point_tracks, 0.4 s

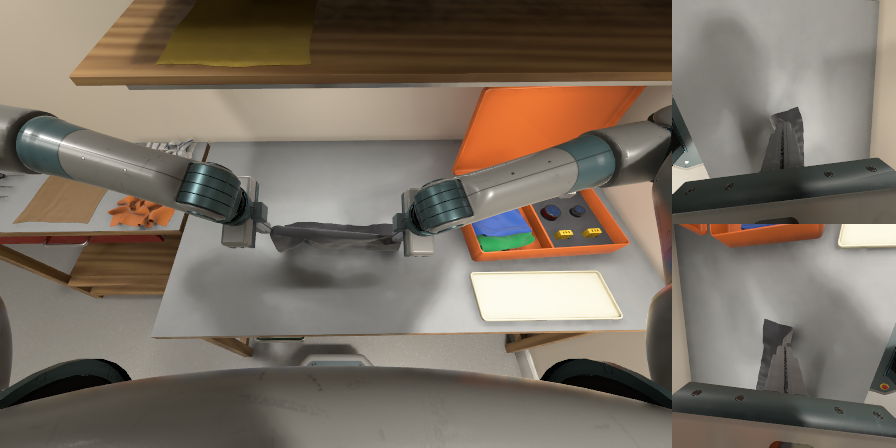R 153 29 685, -4 22 97, -1 98 -22, 2. L -170 9 658, 5 21 98, 0 -98 21, 2. Base. Head 0 58. Camera 1538, 0 -53 -85
0: (412.8, 224.3, 0.568)
1: (397.2, 230.3, 0.687)
2: (397.5, 239.1, 0.682)
10: (244.4, 214.3, 0.541)
11: (263.4, 222.2, 0.661)
12: (262.9, 231.2, 0.656)
base: (0.000, 0.000, 0.000)
head: (0.000, 1.014)

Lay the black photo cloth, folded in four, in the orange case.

0: (410.6, 238.5, 0.582)
1: (395.9, 250.2, 0.697)
2: (396.7, 258.7, 0.688)
10: (247.1, 229.3, 0.556)
11: (264.6, 243.3, 0.671)
12: (263.8, 251.5, 0.663)
head: (-0.003, 1.013)
